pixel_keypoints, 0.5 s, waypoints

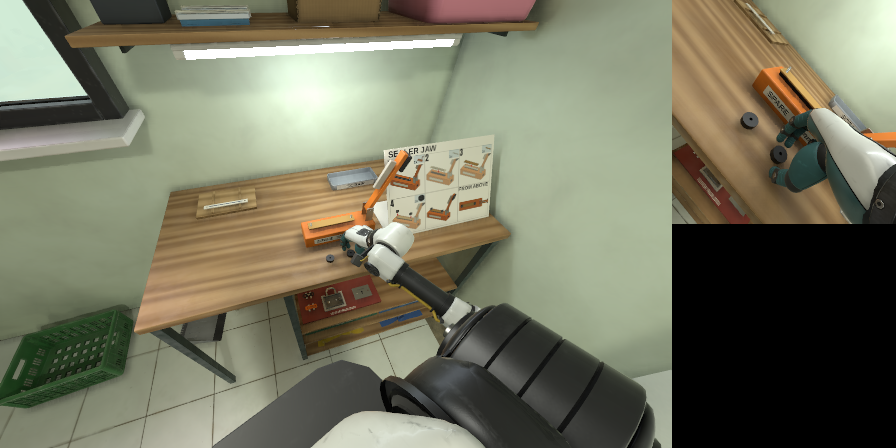R 51 92 776, -10 59 80, -59 -68 43, 37, tips 15 21 125, 24 73 126, 7 72 125, -10 41 62, -22 40 56. Base. Head -34 45. Camera 1449, 2 -68 -73

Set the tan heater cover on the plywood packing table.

R520480435521528438507506447t500499500i500500500m500500500r500500503l501500503 B500500500 E501500
